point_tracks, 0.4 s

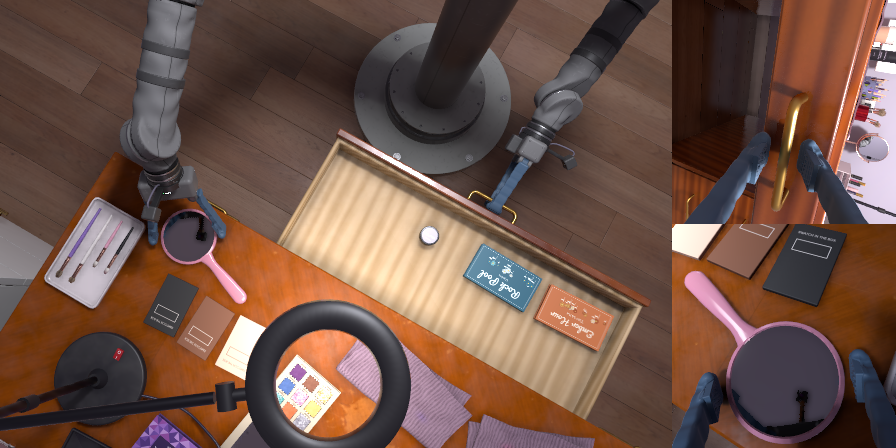R -303 19 1144, 6 67 74, -100 10 -1, 124. L 350 -43 1240, -47 85 24, -17 17 -97, 28. Camera 1250, 0 -13 -99
0: (170.4, 190.4, 1.055)
1: (221.7, 228.8, 1.145)
2: (151.3, 235.7, 1.143)
10: (523.3, 155.9, 1.211)
11: (494.7, 205.2, 1.217)
12: (492.5, 202.2, 1.263)

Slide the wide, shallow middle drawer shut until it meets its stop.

0: (164.4, 183.4, 1.005)
1: (218.5, 224.0, 1.095)
2: (144.8, 231.3, 1.093)
10: (514.6, 171.7, 1.207)
11: (485.8, 221.1, 1.212)
12: (484.0, 217.5, 1.258)
